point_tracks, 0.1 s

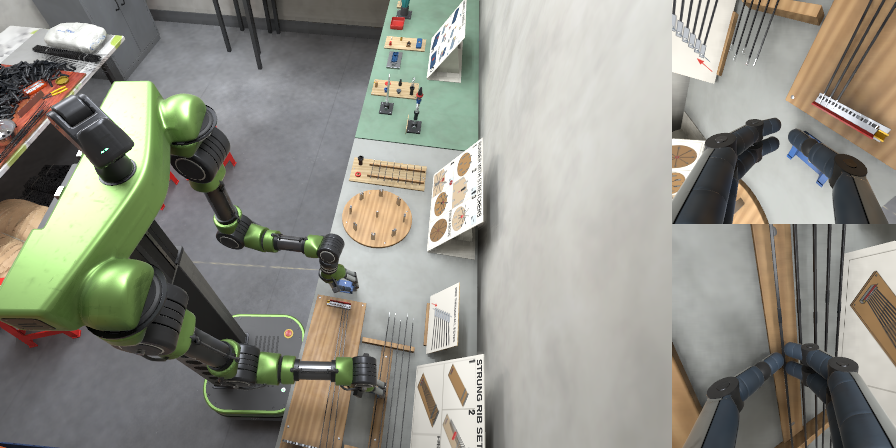R 134 549 1248, 52 56 65, 83 -14 -54, 0, tips 0 -9 145, 12 9 146, -12 8 146. L 54 230 1385, 57 53 63, -82 45 36, 8, tips 0 13 145, 12 -12 146, -12 -12 146. Base. Camera 2178, -3 -55 -83
0: (358.6, 379.6, 1.170)
1: (373.2, 390.0, 1.253)
2: (378.7, 390.6, 1.243)
3: (0.000, -0.009, 0.145)
4: (0.012, 0.009, 0.146)
5: (-0.012, 0.008, 0.146)
10: (330.7, 271.2, 1.310)
11: (346.5, 287.7, 1.390)
12: (352.9, 284.6, 1.380)
13: (0.000, 0.013, 0.145)
14: (0.012, -0.012, 0.146)
15: (-0.012, -0.012, 0.146)
base: (0.000, 0.000, 0.000)

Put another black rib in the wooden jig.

3: (0.000, -0.004, 0.144)
4: (0.012, 0.007, 0.146)
5: (-0.012, 0.004, 0.145)
10: (330.8, 271.3, 1.310)
11: (346.5, 287.7, 1.390)
12: (353.0, 284.6, 1.380)
13: (0.000, 0.014, 0.146)
